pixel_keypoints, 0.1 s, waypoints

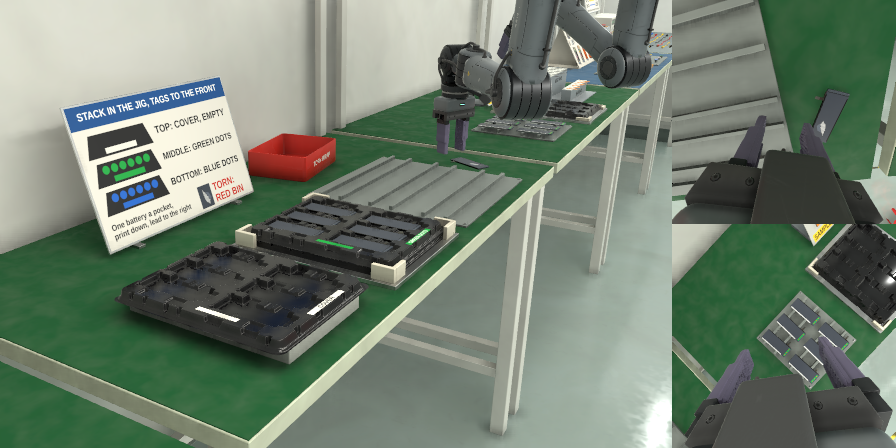R 521 -495 2027, -17 66 73, 93 -14 35, 94. L 281 -188 1716, -1 94 35, 80 -20 56, 50. Base. Camera 481, 1 -93 -36

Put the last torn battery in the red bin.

R694187500662244500695240500 L633308525639377524620383525 B500500500
